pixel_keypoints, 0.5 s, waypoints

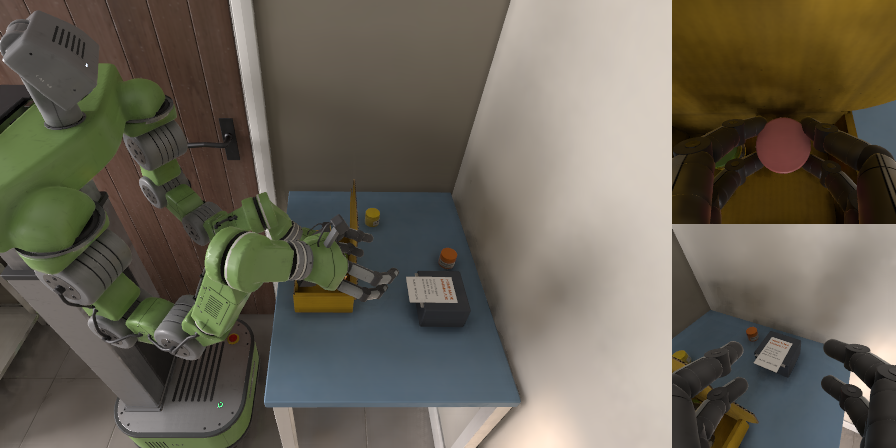R 66 68 687, 79 8 61, 43 64 -63, 70, tips 18 -43 147, 18 43 147, -18 43 147, -18 -43 147. L 2 112 973, 67 54 51, -3 71 -71, 26, tips 19 20 146, 18 -22 146, -18 -25 147, -18 23 146. Base. Camera 852, 2 -71 -70

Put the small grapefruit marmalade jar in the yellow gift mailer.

R481553500523528502550585497t500500500i500500500m500500500r500500500 L469548539501590542501576530t500485494i501522491m501527490r501475491 B500500500
